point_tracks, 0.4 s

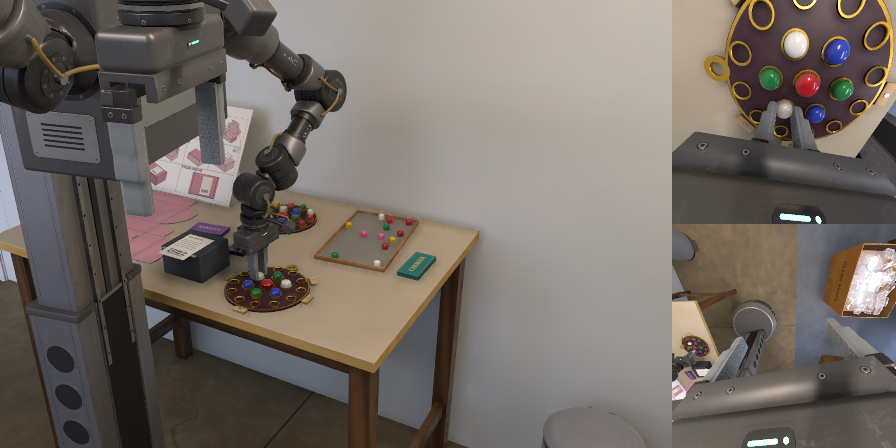R -130 -43 540, 0 91 42, -30 40 -87, 110. L -184 114 1545, 0 90 43, -55 36 -76, 21. Base. Camera 779, 0 -91 -42
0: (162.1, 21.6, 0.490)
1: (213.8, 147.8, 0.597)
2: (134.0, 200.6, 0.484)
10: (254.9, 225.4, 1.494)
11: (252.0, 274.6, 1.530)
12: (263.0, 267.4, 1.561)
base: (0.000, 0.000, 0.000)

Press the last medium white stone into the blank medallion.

0: (164.1, 19.9, 0.491)
1: (215.3, 146.4, 0.598)
2: (136.0, 198.5, 0.485)
10: (255.0, 225.4, 1.495)
11: (250.7, 275.6, 1.526)
12: (264.4, 266.7, 1.565)
